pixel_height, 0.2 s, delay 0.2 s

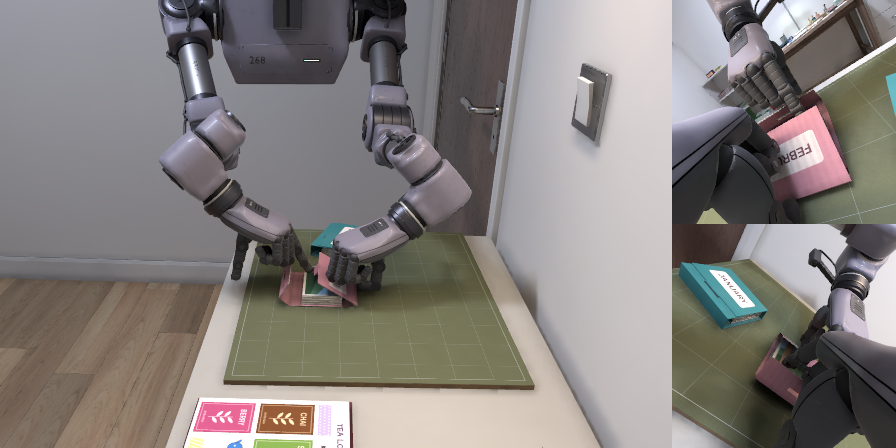R -91 483 915, 8 100 -1, 100 -8 1, 72, tips 15 -12 123, 26 107 124, 5 44 74, -11 40 66, -27 37 59. L 28 500 891, -22 97 -7, 94 23 26, 9, tips 16 -19 108, 22 -42 63, 5 -43 74, -11 -40 66, -27 -38 60. Base. Camera 512, 1 40 92, 100 -3 0

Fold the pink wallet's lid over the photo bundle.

R271274022500501503498t500500500i500501499m500500500r500500500l500500500 L340290010501500501501t500501500i500500500m500500500r500500500l500500500 B500500500
